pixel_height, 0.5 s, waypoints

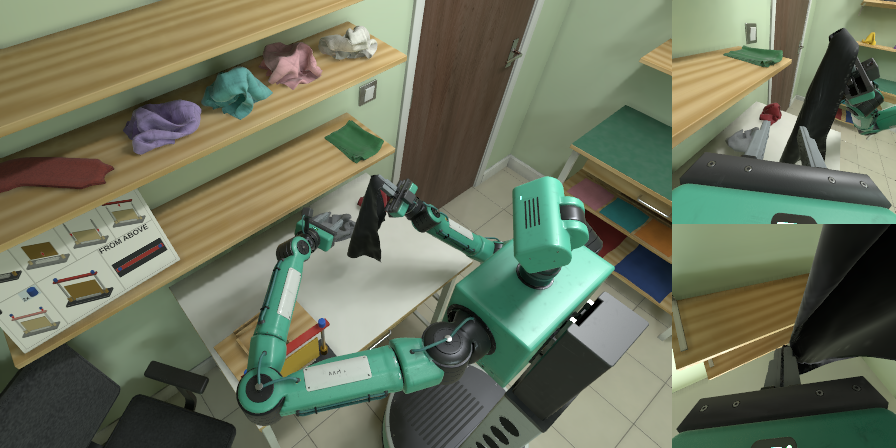R 117 911 911, -74 -65 18, -46 30 -83, 2. L -21 1004 835, 48 34 81, 85 5 -53, 40. Base. Camera 1405, -1 77 63, 100 1 0

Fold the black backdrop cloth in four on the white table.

R383170523533479486498 L334225377501501495500 B500500500
